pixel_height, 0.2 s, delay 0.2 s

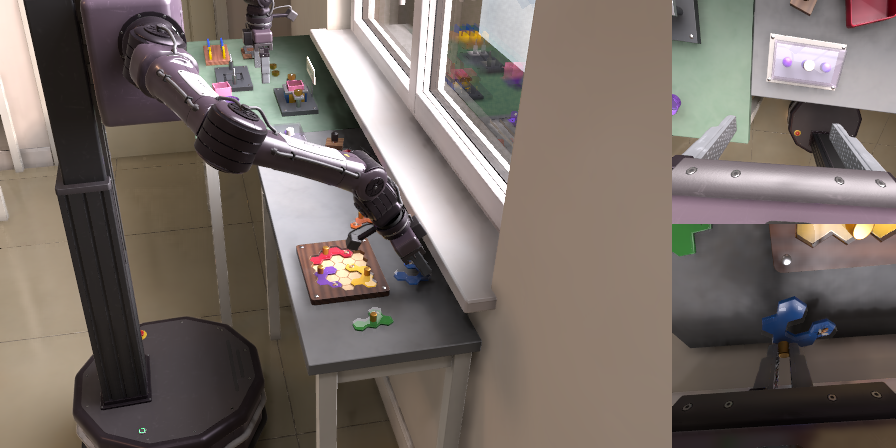R 186 871 1203, 51 85 12, -23 0 97, 12. L -194 702 1860, 0 100 0, 25 0 -97, 110. Base. Camera 936, 0 54 84, 100 -1 0

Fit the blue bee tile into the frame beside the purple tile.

R393254076500448500488 L261070234500500500500 B500500500
